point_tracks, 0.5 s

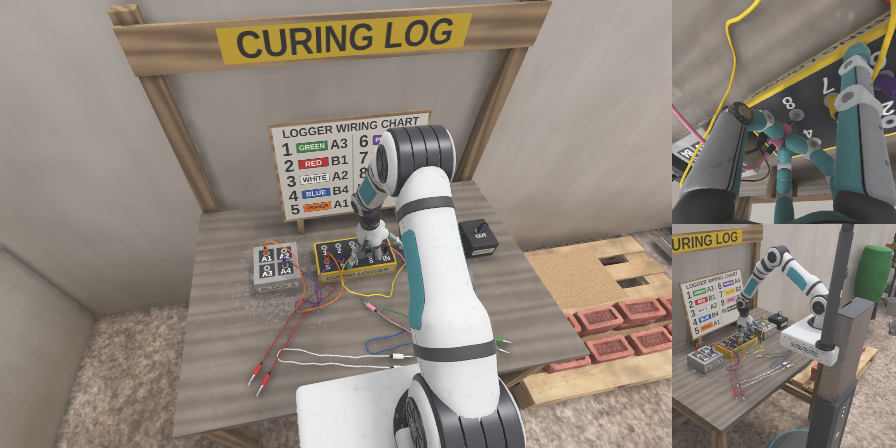R 130 87 1080, 18 60 78, -25 -74 62, 8, tips 0 -13 133, 98 -32 141, 6 7 130, -7 11 133, -94 -30 144. Base. Camera 976, 0 -64 -76
0: (370.0, 228.0, 0.986)
1: (374.9, 252.0, 1.071)
2: (372.2, 245.5, 1.089)
3: (0.000, -0.013, 0.133)
4: (0.098, -0.032, 0.141)
5: (0.006, 0.007, 0.130)
6: (-0.007, 0.011, 0.133)
7: (-0.094, -0.030, 0.144)
base: (0.000, 0.000, 0.000)

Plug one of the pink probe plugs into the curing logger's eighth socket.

0: (367.4, 228.0, 0.990)
1: (370.4, 251.5, 1.077)
2: (368.5, 246.8, 1.090)
3: (0.000, -0.007, 0.128)
4: (0.099, -0.033, 0.141)
5: (0.004, 0.005, 0.129)
6: (-0.003, 0.005, 0.129)
